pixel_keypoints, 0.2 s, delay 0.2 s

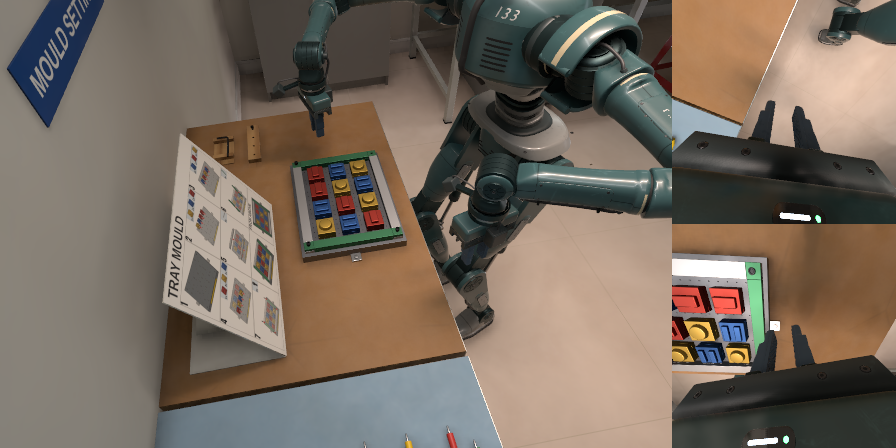R -49 -254 1173, 6 65 76, -42 -68 61, 22. L 273 60 867, 6 65 76, 91 -35 23, 26. Base. Camera 832, -6 -65 -76

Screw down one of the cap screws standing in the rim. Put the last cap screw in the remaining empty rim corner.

R469296511477362510471349510 L638477515634529517622546511
